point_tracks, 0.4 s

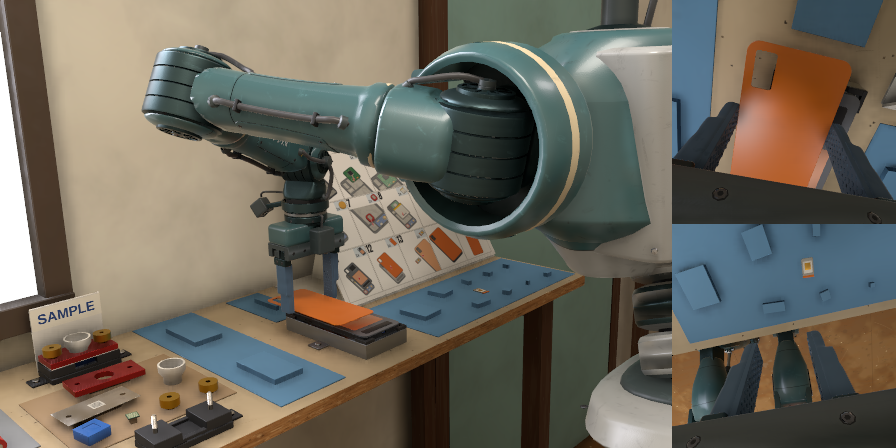R 244 -5 1165, 5 97 23, 72 -19 66, 40. L -40 111 1095, 3 97 23, 72 -19 66, 75. Base. Camera 415, -4 -97 -23
0: (486.7, 145.4, 1.137)
1: (475.4, 223.3, 1.145)
2: (497.2, 216.3, 1.184)
10: (305.0, 219.1, 1.067)
11: (331.4, 288.4, 1.126)
12: (284.2, 304.4, 1.063)
base: (0.000, 0.000, 0.000)

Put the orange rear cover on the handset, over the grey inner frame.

0: (486.7, 145.3, 1.137)
1: (475.3, 223.2, 1.145)
2: (497.1, 216.2, 1.185)
10: (330.2, 226.2, 1.067)
11: (355.2, 295.3, 1.126)
12: (310.4, 311.5, 1.064)
